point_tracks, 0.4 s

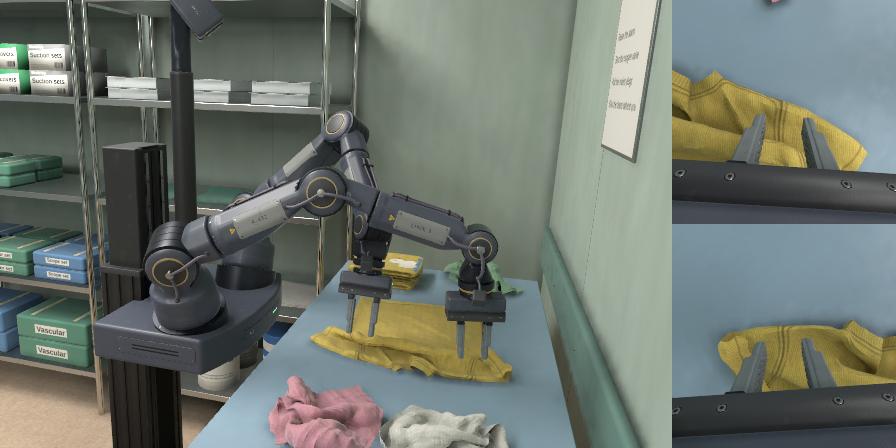R 274 256 1121, 0 98 22, -100 -1 9, 36. L 53 228 1211, -13 99 -6, -97 -12 20, 37. Base. Camera 1409, 3 -97 -24
0: (474.5, 293.8, 1.094)
1: (485.7, 351.1, 1.118)
2: (457.5, 350.2, 1.123)
10: (366.5, 273.1, 1.218)
11: (346.6, 326.2, 1.216)
12: (372.3, 330.2, 1.205)
base: (0.000, 0.000, 0.000)

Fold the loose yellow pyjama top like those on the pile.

0: (474.1, 300.5, 1.100)
1: (483.2, 357.8, 1.124)
2: (455.0, 354.7, 1.133)
10: (365.3, 280.1, 1.218)
11: (344.5, 332.7, 1.218)
12: (369.2, 337.8, 1.197)
